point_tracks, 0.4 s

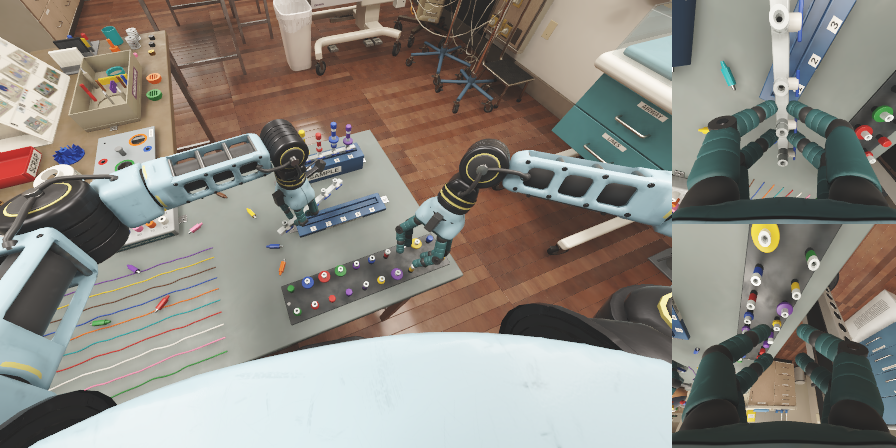R 166 59 533, -31 71 63, 68 63 -37, 26, tips 19 -21 131, 19 21 131, -19 21 131, -19 -21 131. L -91 -24 619, -1 50 87, 72 61 -34, 8, tips 19 10 130, 19 -14 131, -19 -13 130, -19 11 130. Base. Head -10 60. Camera 609, 0 -50 -87
0: (445.7, 209.1, 0.457)
1: (403.9, 243.4, 0.542)
2: (421.0, 257.9, 0.525)
3: (0.019, -0.021, 0.131)
4: (0.019, 0.021, 0.131)
5: (-0.019, 0.021, 0.131)
6: (-0.019, -0.021, 0.131)
10: (291.6, 182.5, 0.515)
11: (302.2, 216.6, 0.614)
12: (294.8, 210.1, 0.623)
13: (0.019, 0.010, 0.130)
14: (0.019, -0.014, 0.131)
15: (-0.019, -0.013, 0.130)
16: (-0.019, 0.011, 0.130)
base: (0.000, 0.000, 0.000)
head: (-0.173, 1.050)

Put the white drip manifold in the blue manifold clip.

0: (445.7, 209.1, 0.457)
1: (403.8, 243.4, 0.542)
2: (421.1, 258.0, 0.525)
10: (319.1, 174.4, 0.540)
11: (322.9, 208.1, 0.640)
12: (319.7, 202.3, 0.649)
13: (0.018, -0.010, 0.119)
14: (0.019, 0.018, 0.112)
15: (-0.019, 0.015, 0.114)
16: (-0.019, -0.014, 0.116)
